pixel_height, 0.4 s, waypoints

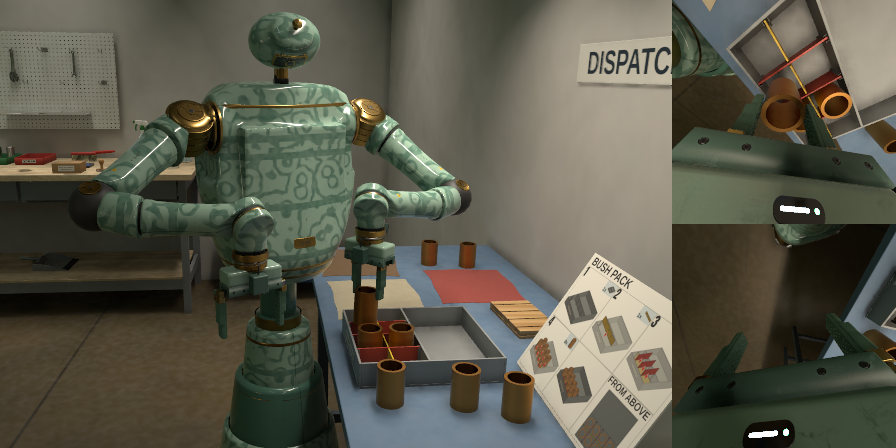R -158 479 1087, 0 100 0, 84 0 54, 110. L 81 489 1313, -1 100 0, 77 0 -64, 55. Base. Camera 634, 0 24 97, 100 -1 0

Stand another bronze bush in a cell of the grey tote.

R251324156 L367293137500500500490 B500500500
